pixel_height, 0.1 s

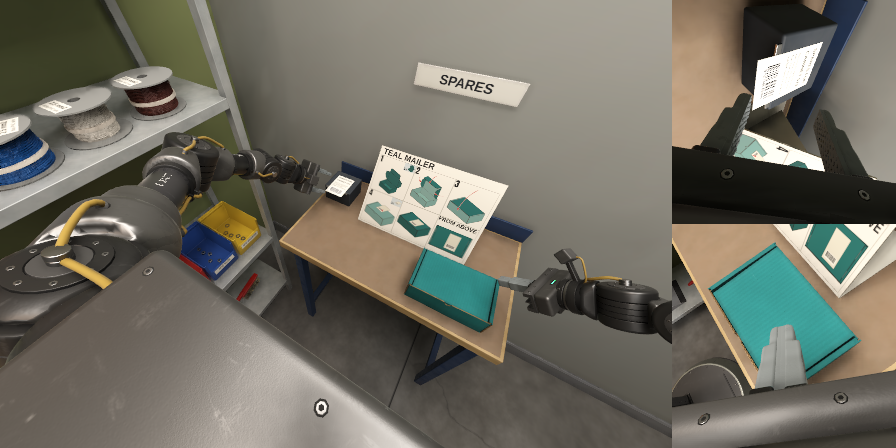R 429 576 289, -40 71 58, 82 0 57, 0. L -44 631 734, 63 64 44, 35 -74 57, 60. Base. Camera 770, 0 77 64, 100 0 0

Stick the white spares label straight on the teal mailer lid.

R504281194 L327184114500500500500 B500500500
